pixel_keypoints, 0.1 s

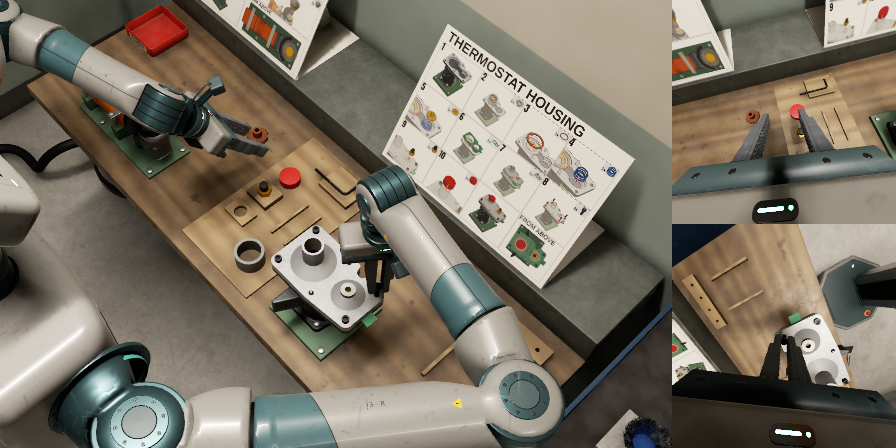R 70 100 1334, 0 54 84, -99 11 -7, 12. L -165 -166 1578, 52 11 85, 58 68 -44, 54. Base. Camera 2234, 0 -54 -84

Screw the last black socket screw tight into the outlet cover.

R543539508546591508534594508 L377354500 B500500500
